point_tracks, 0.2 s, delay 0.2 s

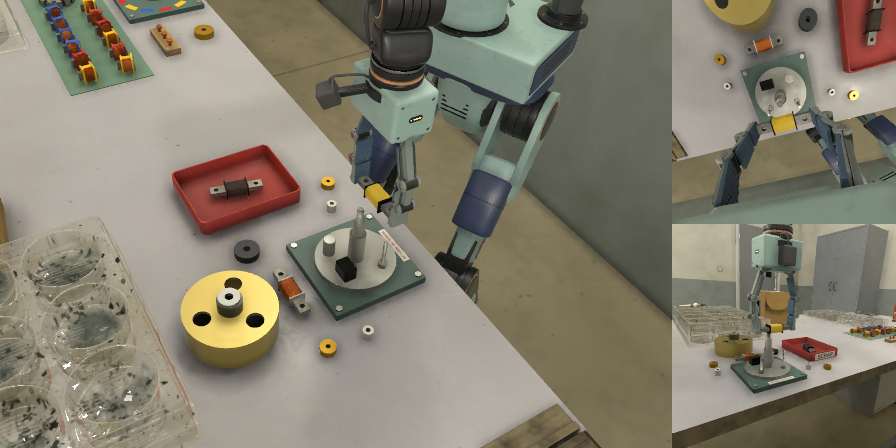R 58 -44 917, -6 70 71, -50 -64 59, 83. Base. Camera 755, 5 -70 -71
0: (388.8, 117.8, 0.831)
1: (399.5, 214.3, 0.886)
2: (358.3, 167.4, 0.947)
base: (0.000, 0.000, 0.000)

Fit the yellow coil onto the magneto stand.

0: (386.9, 131.2, 0.846)
1: (396.1, 223.4, 0.903)
2: (358.6, 180.1, 0.959)
